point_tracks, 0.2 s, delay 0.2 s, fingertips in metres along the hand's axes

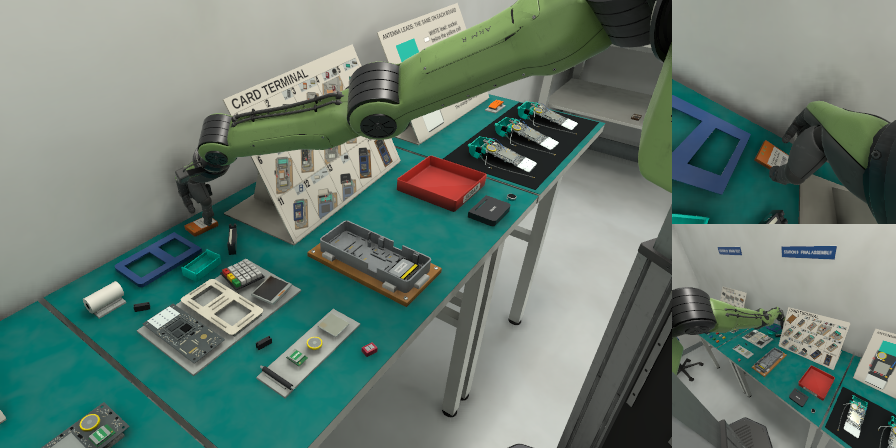R -274 -22 1059, 2 81 59, -70 -41 59, 27, tips 15 18 124, 15 76 126, 6 43 74, -10 41 66. Base. Camera 1443, 0 -82 -57
0: (186.9, 159.7, 0.988)
1: (204.6, 216.8, 1.045)
2: (191.9, 207.6, 1.073)
3 thumb: (0.015, 0.018, 0.124)
4 index: (0.015, 0.076, 0.126)
5 middle: (0.006, 0.043, 0.074)
6 ring: (-0.010, 0.041, 0.066)
base: (0.000, 0.000, 0.000)

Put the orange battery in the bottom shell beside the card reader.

0: (187.8, 163.8, 0.993)
1: (205.5, 220.4, 1.050)
2: (192.9, 211.1, 1.077)
5 middle: (0.007, 0.043, 0.074)
